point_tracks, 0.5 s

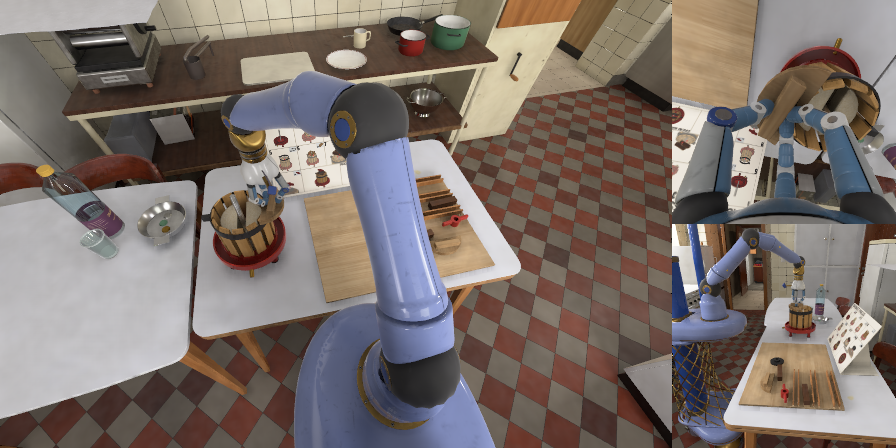R -179 -68 764, 3 59 81, -100 0 4, 11, tips 0 -21 147, 7 7 144, -6 7 144. Base. Head -13 54. Camera 833, 0 -58 -81
0: (257.0, 163.9, 0.667)
1: (274.1, 197.6, 0.764)
2: (262.6, 197.6, 0.765)
3: (0.000, -0.021, 0.147)
4: (0.007, 0.007, 0.144)
5: (-0.006, 0.007, 0.144)
base: (0.000, 0.000, 0.000)
head: (-0.225, 0.948)

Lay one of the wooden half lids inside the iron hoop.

0: (232.3, 160.2, 0.674)
1: (250.7, 193.3, 0.772)
2: (243.3, 194.4, 0.771)
3: (0.000, -0.007, 0.141)
4: (-0.002, -0.001, 0.137)
5: (0.002, -0.002, 0.138)
